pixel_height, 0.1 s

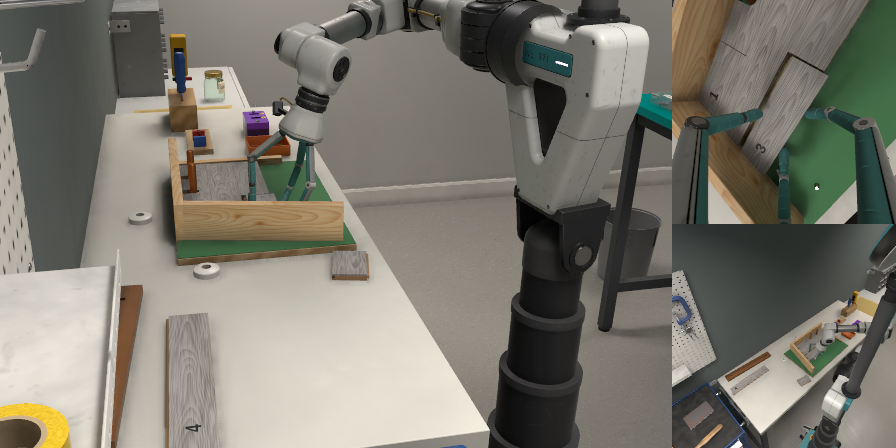R -113 578 1416, -33 94 -7, 92 34 20, 71, tips 0 -42 199, 36 21 200, -36 21 200. Base. Camera 614, 0 40 92, 100 -1 0

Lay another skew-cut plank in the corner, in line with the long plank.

R266206036500500500501t500499500i501500500m500500500 B500500500
